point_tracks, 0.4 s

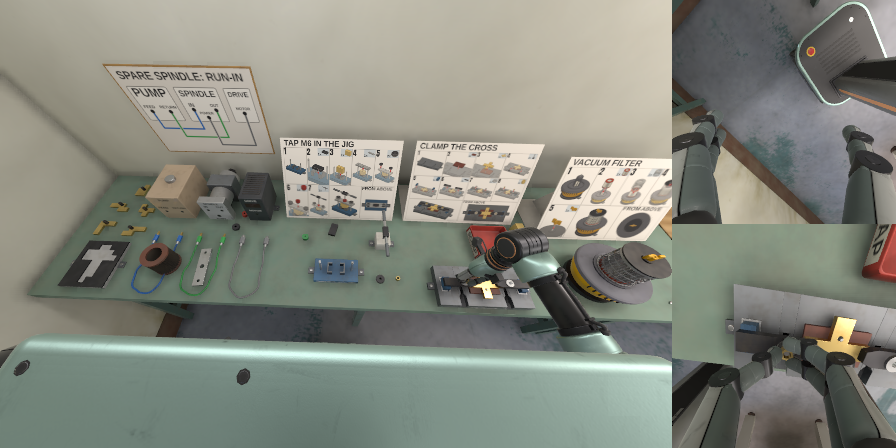R 402 171 687, 0 54 84, 99 -13 9, 1, tips 0 -10 145, 12 7 146, -12 8 146. L -328 420 654, 0 54 84, 75 56 -36, 126, tips 0 75 145, 12 -74 147, -12 -74 147. Base. Camera 1609, 0 -54 -84
0: (488.7, 263.7, 0.586)
1: (462.9, 279.3, 0.686)
2: (469.1, 278.2, 0.688)
3: (0.000, -0.010, 0.145)
4: (0.012, 0.007, 0.146)
5: (-0.012, 0.008, 0.146)
10: (202.0, 366.8, 0.553)
11: (237.3, 387.4, 0.627)
12: (209.0, 347.7, 0.680)
13: (0.000, 0.075, 0.145)
14: (0.012, -0.074, 0.147)
15: (-0.012, -0.074, 0.147)
base: (0.000, 0.000, 0.000)

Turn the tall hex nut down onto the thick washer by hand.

0: (488.7, 262.9, 0.587)
1: (462.9, 276.1, 0.692)
2: (469.3, 280.0, 0.685)
3: (0.000, 0.000, 0.141)
4: (0.012, 0.002, 0.144)
5: (-0.012, 0.001, 0.144)
10: (202.2, 366.7, 0.553)
11: (237.4, 387.3, 0.627)
12: (209.1, 347.6, 0.680)
